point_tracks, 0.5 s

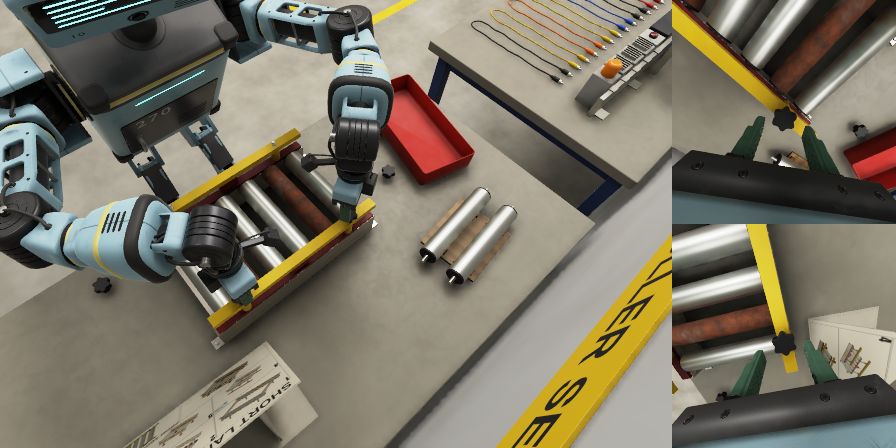R -186 120 757, -3 49 87, 66 66 -35, 52. L 29 -40 854, -3 49 87, 32 -82 47, 53. Base. Camera 1716, 3 -49 -87
0: (222.9, 260.4, 0.652)
1: (225.6, 272.8, 0.769)
2: (247.6, 300.5, 0.744)
10: (352.6, 170.1, 0.749)
11: (353.9, 190.7, 0.871)
12: (343.5, 217.9, 0.837)
base: (0.000, 0.000, 0.000)

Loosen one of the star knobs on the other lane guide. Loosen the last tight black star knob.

0: (228.0, 271.6, 0.691)
1: (229.9, 281.7, 0.808)
2: (250.7, 308.5, 0.782)
10: (350.9, 183.1, 0.788)
11: (352.7, 200.9, 0.910)
12: (342.7, 227.6, 0.876)
